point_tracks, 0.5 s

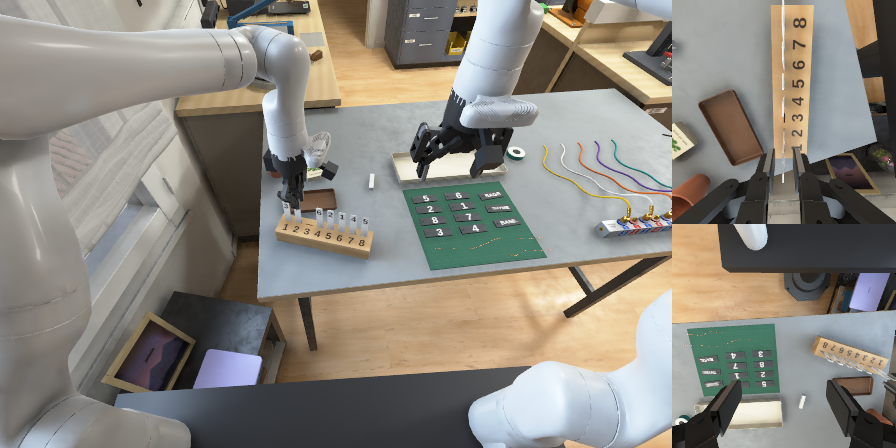R 196 -91 530, 0 61 79, -100 5 -4, 85. L -90 -63 707, 0 61 79, -25 77 -59, 20. Camera 659, 0 -61 -79
0: (473.0, 107.4, 0.435)
1: (478.0, 169.2, 0.532)
2: (418.1, 171.8, 0.528)
10: (289.6, 154.8, 0.612)
11: (292.9, 202.1, 0.695)
12: (298.5, 189.8, 0.719)

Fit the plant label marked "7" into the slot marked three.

10: (290.7, 171.7, 0.647)
11: (293.7, 214.7, 0.730)
12: (299.0, 202.6, 0.754)
